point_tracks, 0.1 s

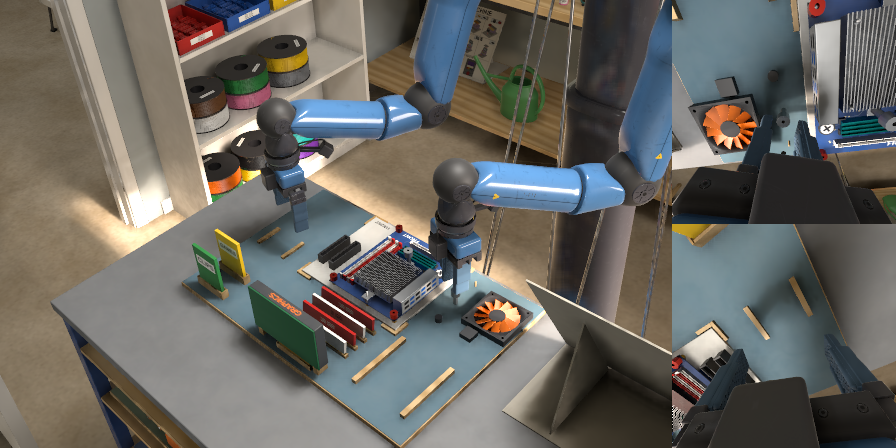R -91 -26 1650, 9 77 63, -41 -54 73, 94. L 217 101 1467, 9 77 63, -42 -54 73, 29. Base. Camera 1088, -9 -77 -63
0: (282.7, 162.2, 1.574)
1: (301.1, 225.6, 1.608)
2: (280.3, 196.0, 1.691)
10: (454.3, 227.9, 1.392)
11: (447.0, 270.8, 1.485)
12: (461.3, 286.8, 1.449)
base: (0.000, 0.000, 0.000)

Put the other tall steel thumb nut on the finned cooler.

0: (282.8, 162.2, 1.574)
1: (301.1, 225.6, 1.608)
2: (280.3, 196.0, 1.691)
10: (454.9, 229.3, 1.394)
11: (447.6, 272.1, 1.487)
12: (461.9, 288.2, 1.451)
